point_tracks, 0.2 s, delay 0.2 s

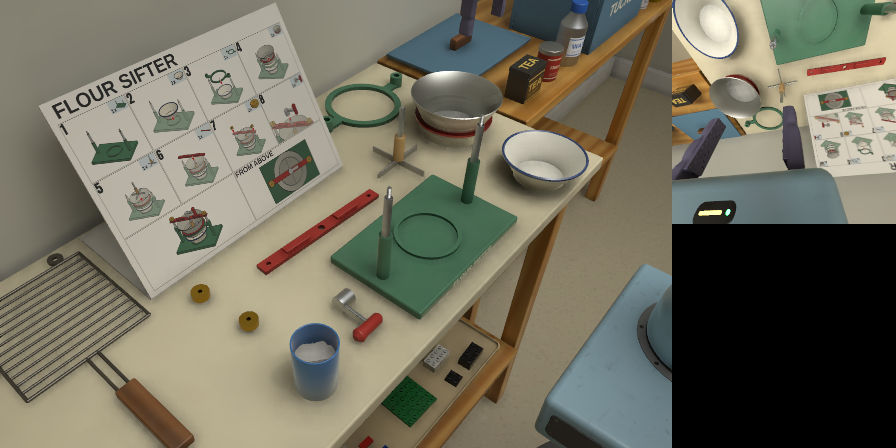R 180 -270 835, 0 73 68, -66 51 -55, 72. Camera 1509, 0 -73 -68
0: (482.3, -69.7, 0.753)
1: (485.9, 12.7, 0.860)
2: (448.9, 35.4, 0.810)

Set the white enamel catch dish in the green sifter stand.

0: (483.1, -69.0, 0.756)
1: (487.3, 13.6, 0.862)
2: (449.2, 35.6, 0.812)
